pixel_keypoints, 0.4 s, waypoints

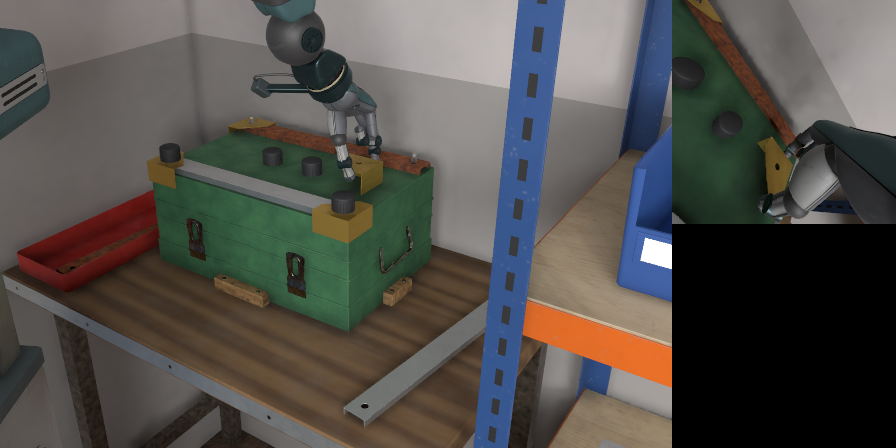R 39 -89 1106, 19 93 30, 55 -36 75, 37, tips 15 10 124, 15 82 126, 6 44 66. Base. Camera 634, -1 -89 -46

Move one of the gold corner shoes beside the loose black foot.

R510291500514419499536401501t500498500i500502500m500500500 B500500500
